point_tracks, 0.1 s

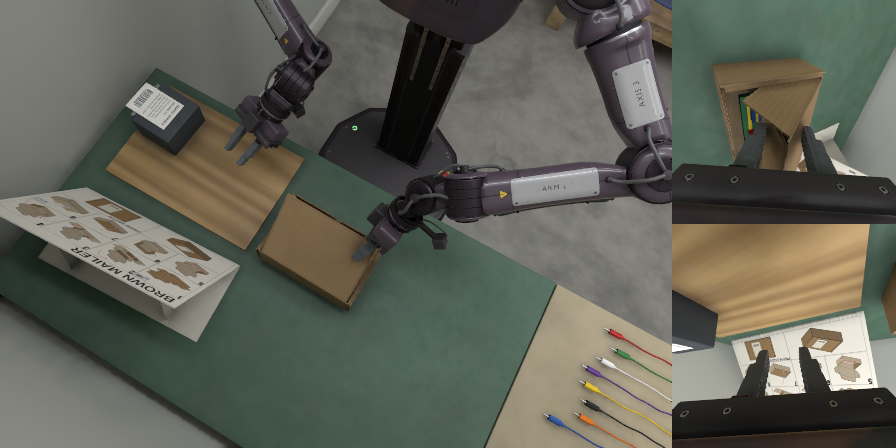R -219 -156 1137, -65 63 44, 62 76 -18, 34. L 56 50 1067, -53 49 69, -43 55 -72, 41. Base. Camera 1974, 3 -30 -95
0: (267.8, 112.8, 1.085)
1: (228.6, 143.0, 1.142)
2: (242.9, 161.1, 1.132)
10: (397.7, 218.3, 0.985)
11: (356.3, 256.0, 1.045)
12: (367.6, 239.0, 1.089)
base: (0.000, 0.000, 0.000)

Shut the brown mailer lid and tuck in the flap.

0: (244.8, 101.4, 1.072)
1: (208.4, 127.8, 1.141)
2: (218.8, 147.4, 1.127)
10: (400.6, 213.6, 1.016)
11: (358.3, 253.3, 1.062)
12: (367.9, 239.5, 1.111)
